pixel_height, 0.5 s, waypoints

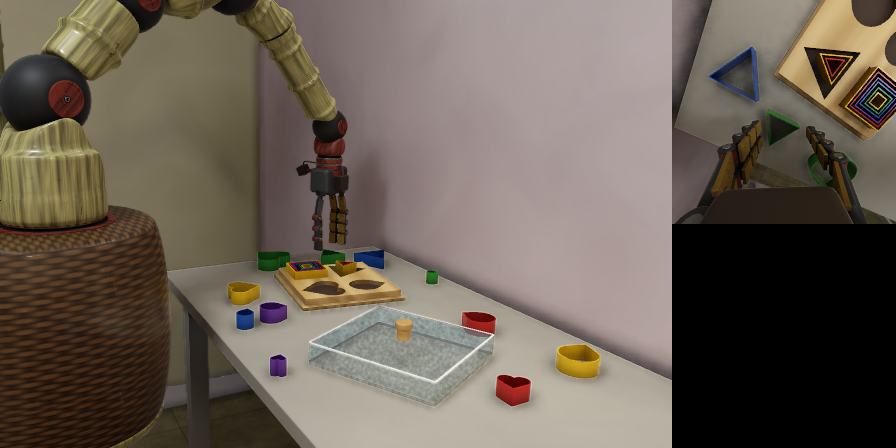R -12 383 1510, 0 100 0, -54 0 -84, 71. Base. Camera 446, 0 22 98, 100 -2 0

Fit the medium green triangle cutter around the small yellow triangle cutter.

R327250035500500500500 B500500500
